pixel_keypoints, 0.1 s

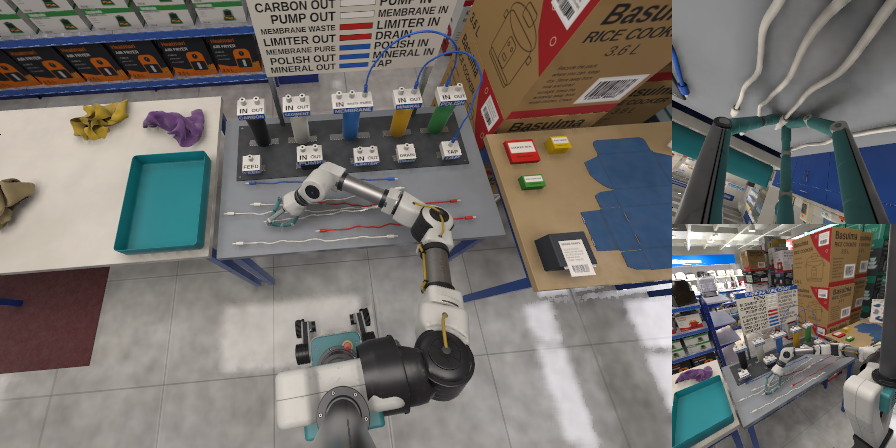R -239 -8 1038, -63 37 68, 15 92 -36, 6, tips 0 -13 198, 3 7 196, -4 7 197. Base. Camera 1736, 0 -36 -93

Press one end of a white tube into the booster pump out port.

R451476494435487498435501495t500524491i482483490m521484489 B500500500
